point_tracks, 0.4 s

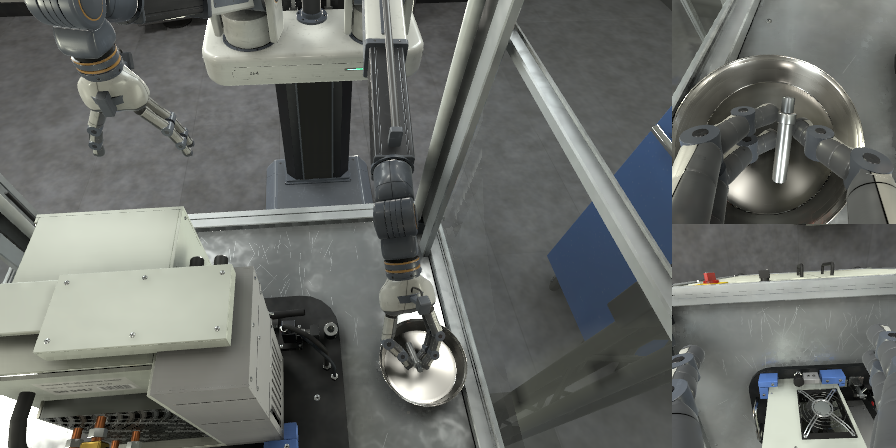R -329 -132 693, -1 58 82, 100 -6 5, 126, tips 0 -75 146, 12 74 147, -12 74 147. L 137 231 700, 16 98 12, -98 17 -13, 8, tips 0 14 145, 12 -12 147, -12 -10 146. Camera 746, 1 -58 -82
0: (110.5, 85.2, 0.595)
1: (97.6, 147.7, 0.689)
2: (185.4, 143.4, 0.696)
3: (0.000, -0.075, 0.146)
4: (0.012, 0.074, 0.147)
5: (-0.012, 0.074, 0.147)
10: (405.1, 290.1, 0.686)
11: (406.9, 359.0, 0.698)
12: (422.5, 355.5, 0.702)
13: (0.000, 0.014, 0.145)
14: (0.012, -0.012, 0.147)
15: (-0.012, -0.010, 0.146)

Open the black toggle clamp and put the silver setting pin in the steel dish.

0: (110.5, 85.1, 0.595)
1: (97.6, 147.7, 0.689)
2: (185.3, 143.4, 0.696)
10: (406.7, 284.9, 0.671)
11: (405.1, 356.2, 0.682)
12: (427.8, 351.1, 0.687)
13: (0.000, 0.021, 0.145)
14: (0.012, -0.020, 0.147)
15: (-0.012, -0.018, 0.146)
